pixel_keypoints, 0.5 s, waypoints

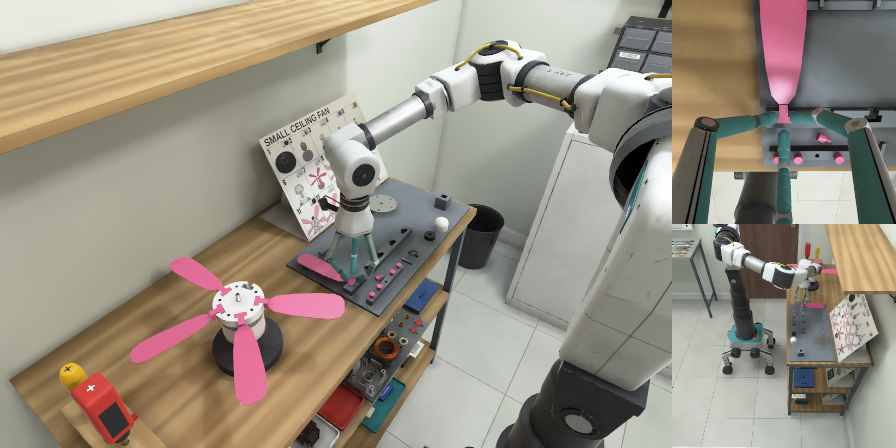R 39 119 977, 1 79 61, 92 -24 31, 17, tips 0 -15 200, 13 7 199, -13 7 199. Base. Camera 1544, 0 -79 -61

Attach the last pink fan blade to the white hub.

R516522510506585508524577510t500499499i500500500m500500500
